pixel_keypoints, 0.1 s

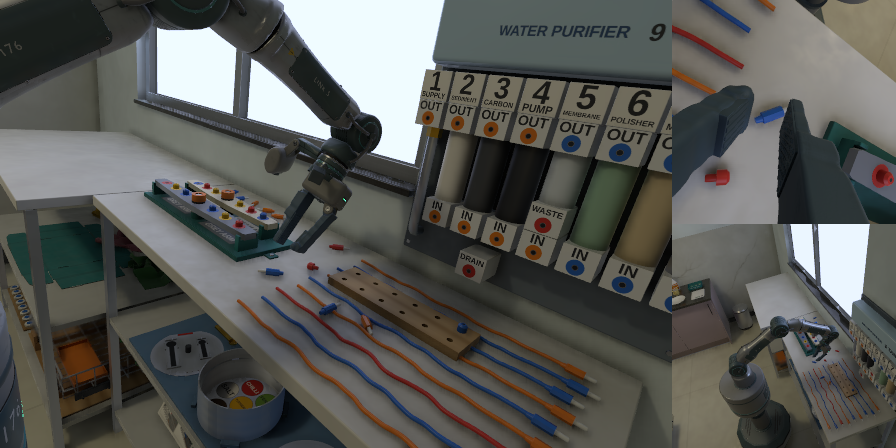R -100 28 725, -56 83 -2, -77 -51 38, 26. Base. Camera 1197, 15 -93 -33

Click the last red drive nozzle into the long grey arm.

R475447529458535506437519488
